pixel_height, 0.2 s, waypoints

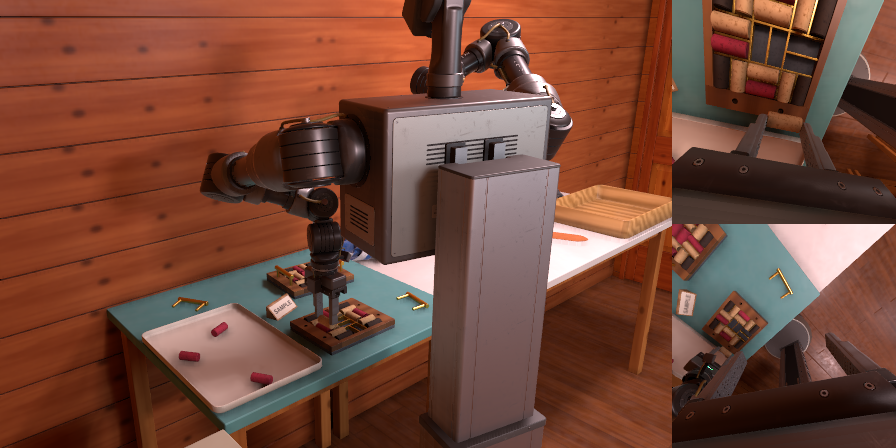R 220 414 1464, 0 100 0, 99 0 17, 110. L -35 678 1312, 0 100 -1, 64 -1 -77, 47. Base. Camera 766, 0 32 95, 100 1 0

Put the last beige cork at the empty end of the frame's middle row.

R422195352 L342309085500500500490 B500500500
